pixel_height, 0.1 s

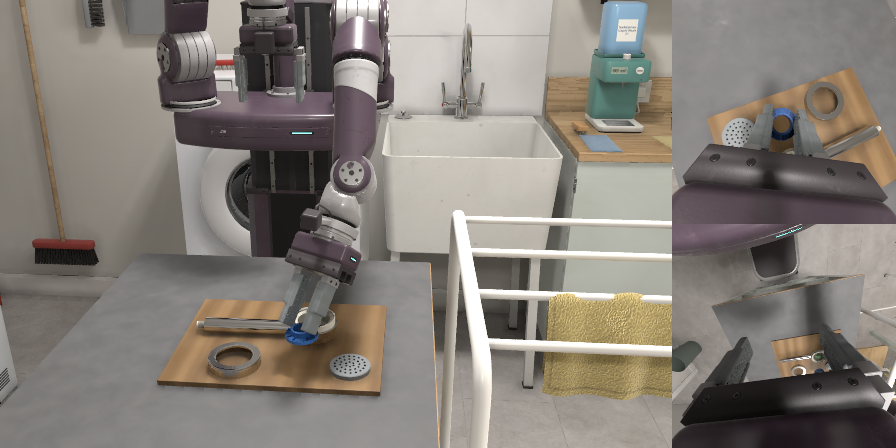R -121 238 1246, 0 100 0, 99 0 -11, 94. L -59 491 865, -37 79 -49, -80 -1 59, 31. Base. Camera 574, 0 37 93, 100 1 0

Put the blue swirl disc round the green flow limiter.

R270094336500500500500 L309304083501500500491 B500500500
